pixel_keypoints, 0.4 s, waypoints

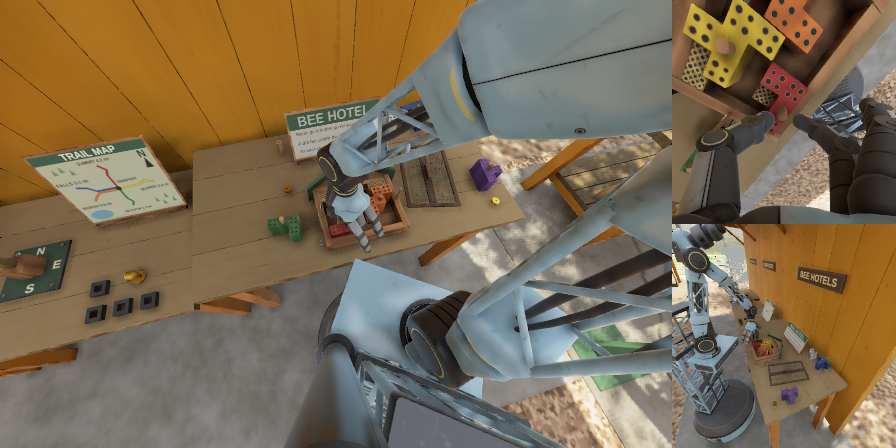R 35 -10 697, 7 44 90, 73 59 -34, 24, tips 0 -25 175, 30 104 171, 0 22 177, -30 105 171. Base. Camera 760, 0 -42 -91

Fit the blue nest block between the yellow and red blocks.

R509461498504485500516500495t500497501i500520486m500503500r500519487 B500500500
